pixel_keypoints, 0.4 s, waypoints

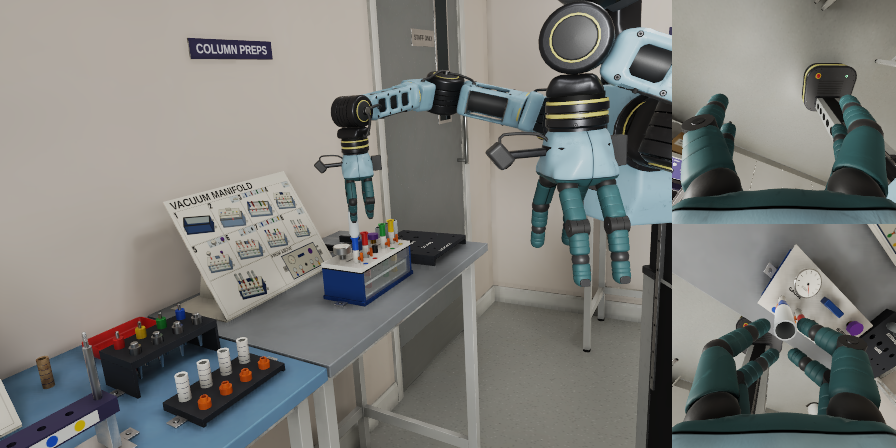R 56 -25 1145, 10 96 28, -5 -27 96, 27, tips 19 -22 131, 19 21 131, -19 12 128, -19 -13 129. L 261 30 565, 10 97 24, 5 -24 97, 112, tips 19 66 131, 19 -66 131, -19 -66 131, -19 66 131. Base. Camera 451, -9 -97 -23

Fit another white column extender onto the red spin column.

R518390497524474494522466500t500499500i500502500m500509502r500492502 L737376500714516500763569500 B500500500
